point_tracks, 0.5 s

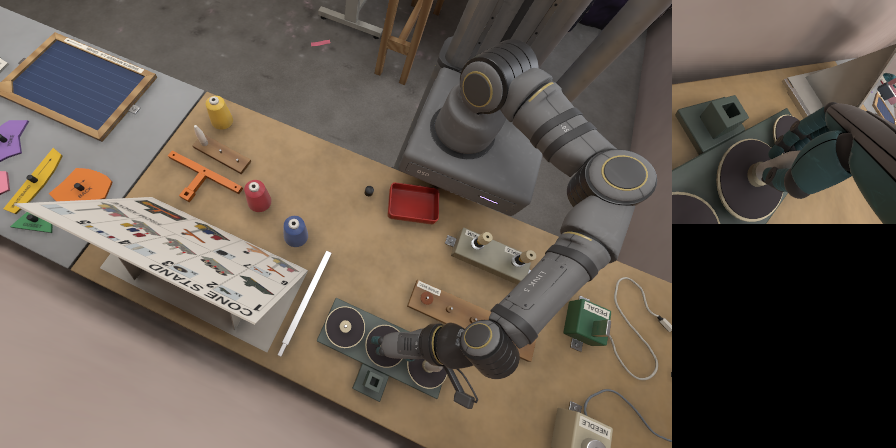R 104 242 655, -5 35 94, -99 -14 0, 10, tips 12 27 104, 18 48 105, 3 52 105. Base. Camera 761, 5 -36 -93
0: (403.2, 347.1, 0.542)
1: (396.2, 348.2, 0.655)
2: (380.9, 346.1, 0.655)
3: (0.012, 0.027, 0.104)
4: (0.018, 0.048, 0.105)
5: (0.003, 0.052, 0.105)
base: (0.000, 0.000, 0.000)

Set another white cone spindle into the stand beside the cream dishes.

0: (401.5, 346.1, 0.543)
1: (390.6, 350.2, 0.653)
2: (384.3, 341.3, 0.658)
3: (0.015, 0.039, 0.101)
4: (0.017, 0.045, 0.104)
5: (0.003, 0.047, 0.104)
base: (0.000, 0.000, 0.001)
